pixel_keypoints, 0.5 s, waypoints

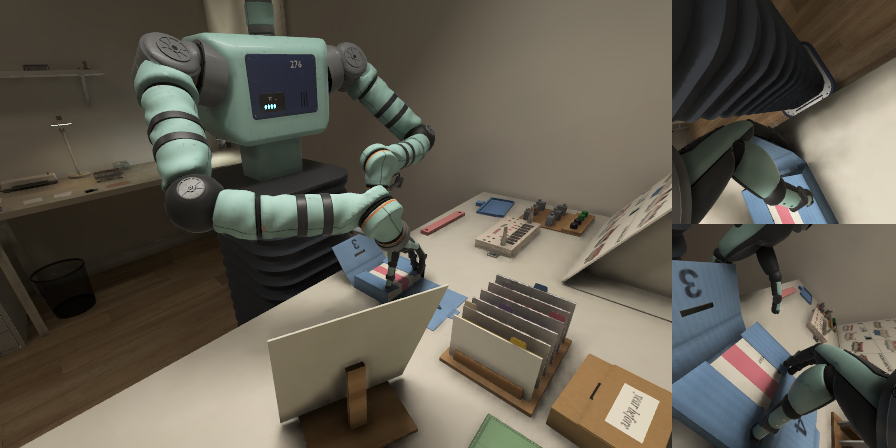R 143 109 672, 4 91 40, 77 -29 57, 78, tips 12 -6 105, 17 87 105, 3 84 106. L 123 53 781, 49 86 -15, 73 -50 -46, 60, tips 13 -3 104, 17 -76 105, 3 -75 105. Base. Camera 422, -6 -91 -41

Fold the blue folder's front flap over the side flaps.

R568501503551591505579566500t500500500i501498501m500500500 L536457450573512475546532456t500499500i500501500m500500500 B500500500
